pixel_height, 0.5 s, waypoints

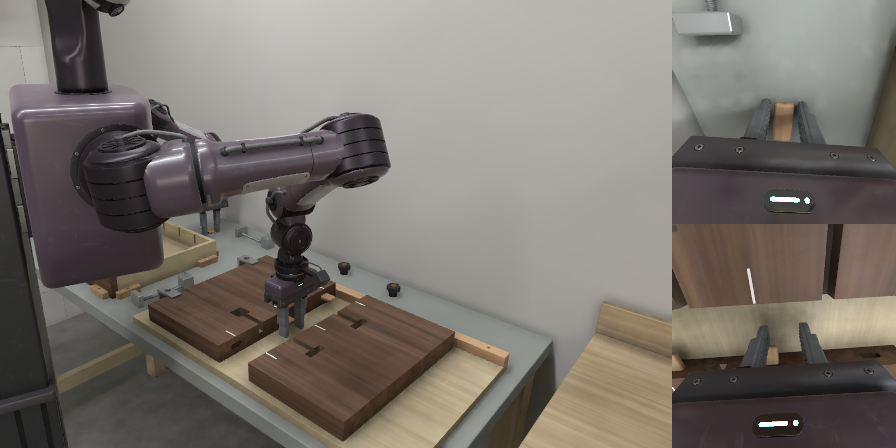R -76 600 966, 0 100 0, -63 0 -78, 36. L -386 636 1592, 0 100 0, -75 0 -66, 32. Base. Camera 630, 1 35 93, 100 -3 0

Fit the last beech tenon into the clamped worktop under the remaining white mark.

R295318051500512500500 L210228005500499500481
